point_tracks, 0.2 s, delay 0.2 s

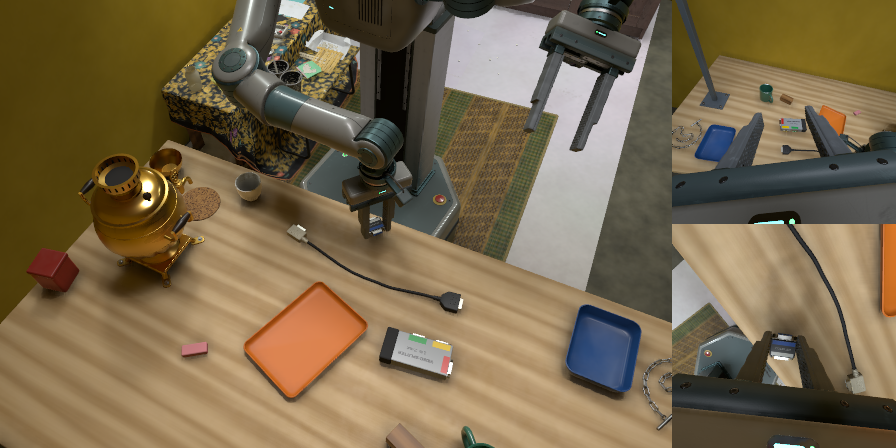R 86 8 1153, 4 58 81, -93 33 -18, 39. L 329 -136 804, -36 93 0, -93 -36 -5, 66. Camera 988, -4 -58 -81
0: (375.8, 192.0, 1.055)
1: (387.3, 222.4, 1.159)
2: (362.3, 231.4, 1.148)
10: (583.4, 57.7, 0.803)
11: (528.1, 121.8, 0.801)
12: (580.3, 143.1, 0.806)

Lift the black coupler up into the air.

0: (366.7, 176.3, 1.003)
1: (378.1, 213.7, 1.101)
2: (354.2, 215.1, 1.101)
10: (567.3, 83.1, 0.792)
11: (521.0, 155.1, 0.789)
12: (573.6, 169.4, 0.801)
